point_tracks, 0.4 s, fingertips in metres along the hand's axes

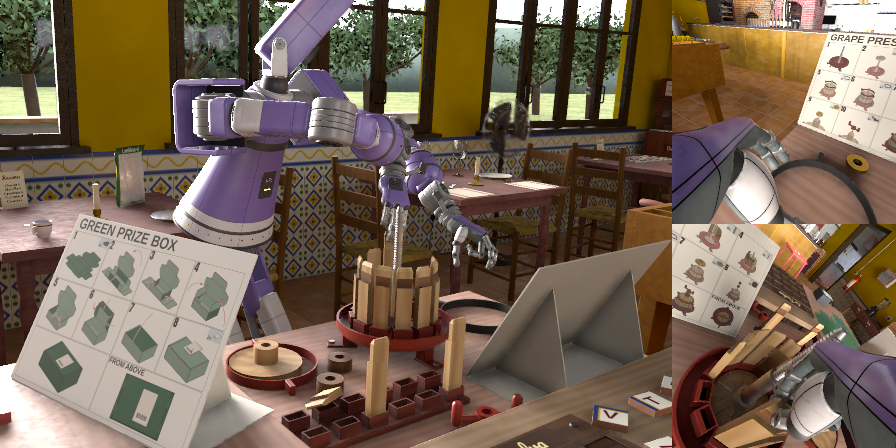R 133 28 1607, -17 96 20, 9 22 -97, 2, tips 16 38 124, 26 55 125, 6 55 126, -10 33 67. L 362 102 1792, -8 92 -38, -100 -5 8, 68, tips 15 -5 125, 24 -88 125, 6 -88 125, -10 -41 65. Base. Camera 616, 3 -98 -22
0: (401.1, 185.5, 1.583)
1: (390.6, 234.0, 1.617)
2: (392.2, 236.2, 1.596)
3 thumb: (0.016, 0.038, 0.124)
4 index: (0.026, 0.055, 0.125)
5 middle: (0.006, 0.055, 0.126)
6 ring: (-0.010, 0.033, 0.067)
10: (472.3, 219.8, 1.838)
11: (455.3, 260.7, 1.796)
12: (489.2, 262.6, 1.789)
13 thumb: (0.015, -0.005, 0.125)
14 index: (0.024, -0.088, 0.125)
15 middle: (0.006, -0.088, 0.125)
16 ring: (-0.010, -0.041, 0.065)
base: (0.000, 0.000, 0.000)

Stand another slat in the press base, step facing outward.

0: (402.3, 187.5, 1.586)
1: (390.9, 235.9, 1.618)
2: (392.5, 237.8, 1.598)
3 thumb: (0.021, 0.079, 0.100)
4 index: (0.020, 0.037, 0.115)
5 middle: (0.005, 0.034, 0.113)
10: (472.3, 219.9, 1.838)
11: (455.3, 260.8, 1.796)
12: (489.2, 262.7, 1.789)
15 middle: (0.006, -0.089, 0.125)
